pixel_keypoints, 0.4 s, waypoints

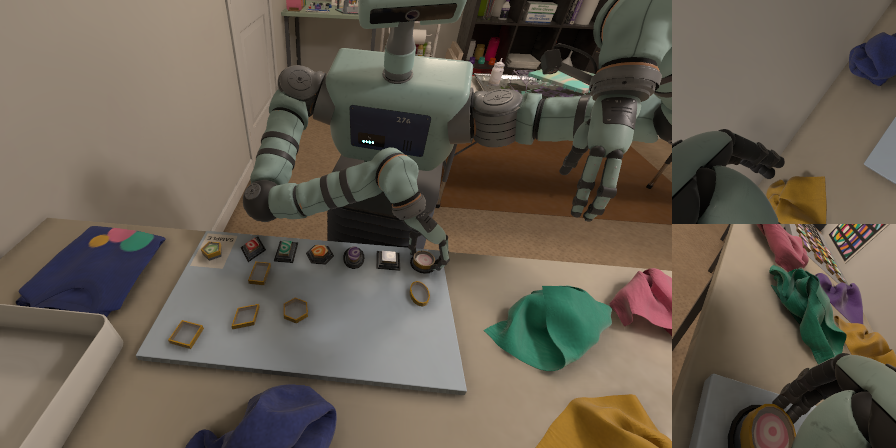R 187 69 721, -2 75 66, 79 42 -45, 39, tips 13 13 104, 18 65 105, 3 64 106. L 313 -47 451, -3 75 66, 28 -63 72, 81, tips 13 10 103, 18 -89 104, 3 -90 105. Base. Camera 560, 2 -75 -66

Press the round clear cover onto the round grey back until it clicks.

R599487508578544502595558512t502534489i499477493m501487496 L788310500 B500500500
